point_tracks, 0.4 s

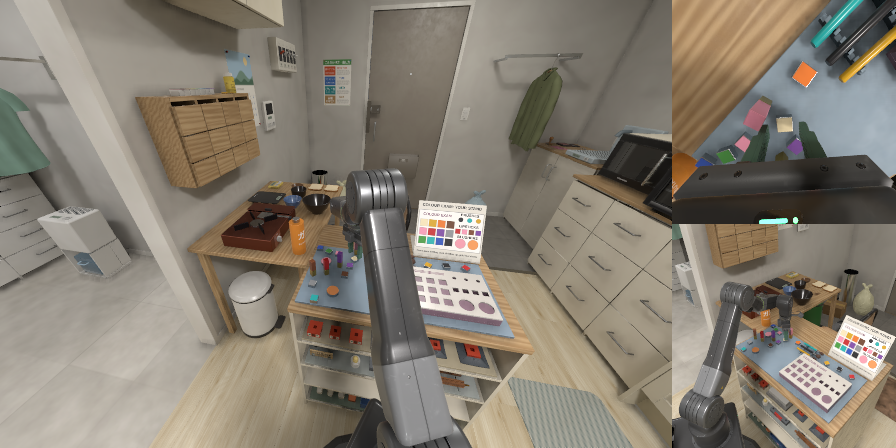R 79 119 923, 0 85 52, 63 40 -66, 42. Base. Camera 639, 0 -85 -53
0: (355.4, 227.3, 0.860)
1: (349.1, 248.2, 0.943)
2: (359.4, 255.6, 0.902)
base: (0.000, 0.000, 0.000)

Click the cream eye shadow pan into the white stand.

0: (355.6, 229.1, 0.862)
1: (349.2, 249.7, 0.945)
2: (359.4, 257.2, 0.904)
